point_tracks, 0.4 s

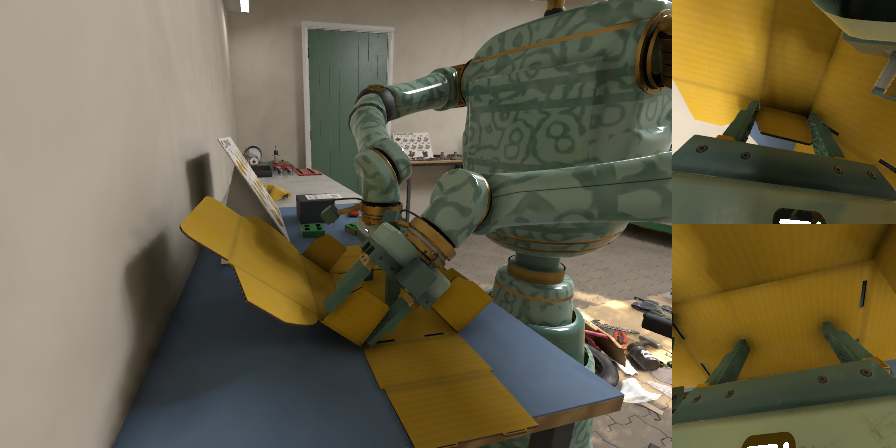R 75 111 581, 1 96 27, -24 -26 94, 103. L 23 123 430, -69 72 5, 69 64 33, 68. Base. Camera 278, -1 -96 -27
0: (379.6, 220.1, 0.549)
1: (391.6, 303.0, 0.523)
2: (366.0, 272.1, 0.638)
10: (417.3, 251.5, 0.425)
11: (374.7, 335.5, 0.445)
12: (329.1, 298.6, 0.416)
base: (0.000, 0.000, 0.000)

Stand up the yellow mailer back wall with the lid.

0: (379.4, 225.3, 0.552)
1: (391.5, 308.0, 0.526)
2: (365.9, 276.3, 0.642)
10: (391.3, 240.6, 0.413)
11: (381.9, 334.2, 0.447)
12: (307.4, 306.0, 0.412)
